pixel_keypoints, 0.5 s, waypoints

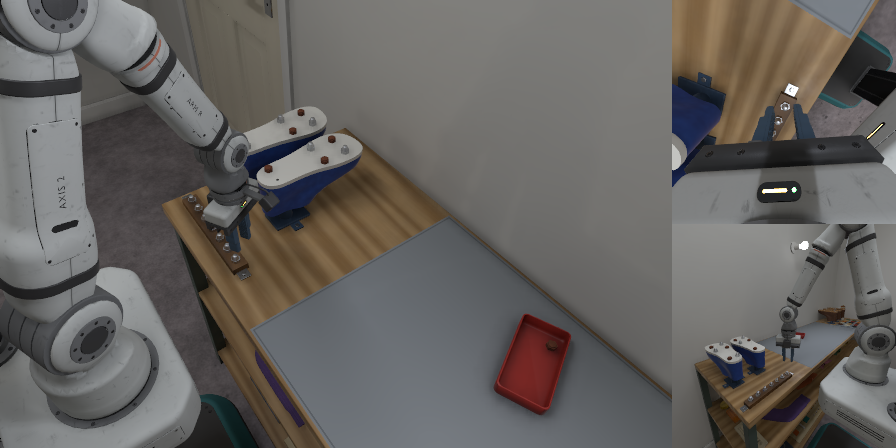R -189 30 950, -1 69 73, -42 66 -63, 27. Base. Camera 810, 2 -69 -73

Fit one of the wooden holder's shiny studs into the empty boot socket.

R387471535402522532389545533 B500500500
